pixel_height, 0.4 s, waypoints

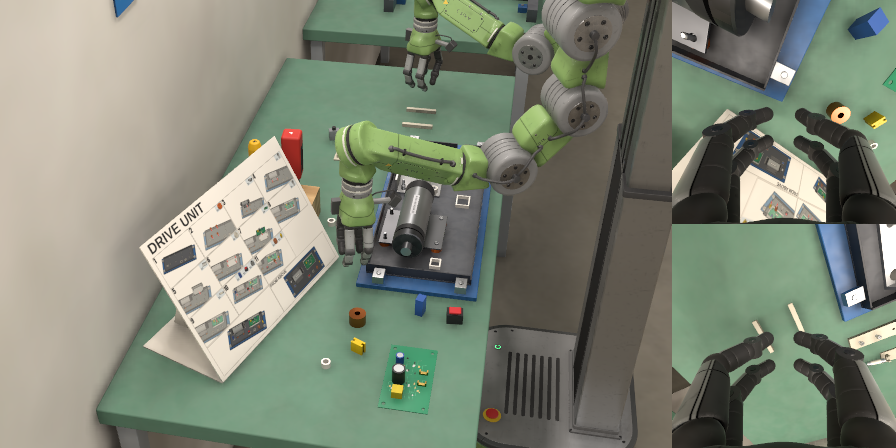R 205 1126 2074, 0 100 0, -59 0 -81, 21, tips 19 -19 146, 18 19 147, -18 19 147, -18 -19 147. L 16 1157 1413, -5 100 -6, 20 -5 -98, 24, tips 18 20 146, 18 -20 146, -18 -20 146, -18 20 146. Base. Camera 1246, -1 61 79, 100 2 0

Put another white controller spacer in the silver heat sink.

R421080121500500500501t500500500i500500500m500500500r500500500 L329304077501491507499t500500500i500500500m500500500r500500500 B500500500
